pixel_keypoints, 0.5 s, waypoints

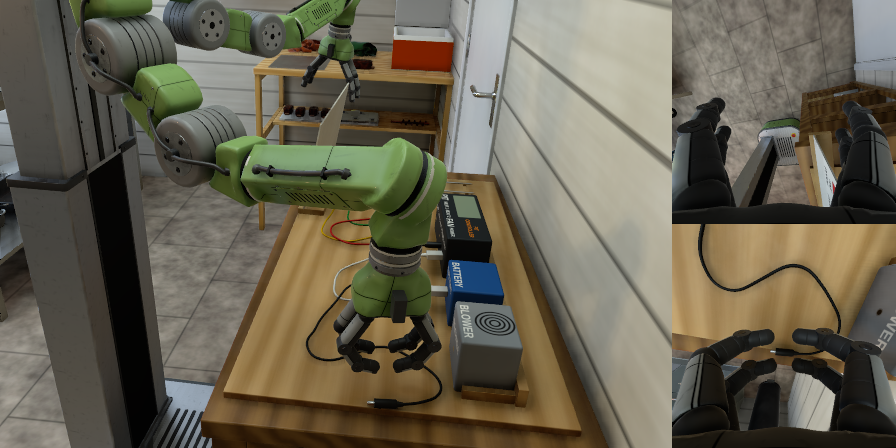R 61 177 730, -4 88 47, 99 -1 10, 17, tips 18 -17 131, 18 16 131, -18 16 131, -18 -16 131. L -15 -384 1614, -15 81 57, 91 34 -25, 126, tips 18 74 147, 18 -74 147, -18 -74 147, -18 74 147. Base. Camera 535, 3 -90 -44

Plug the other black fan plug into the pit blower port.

R547595484531729461543700503t500500500i500500500m500500500r500499500 L500234500 B500500500
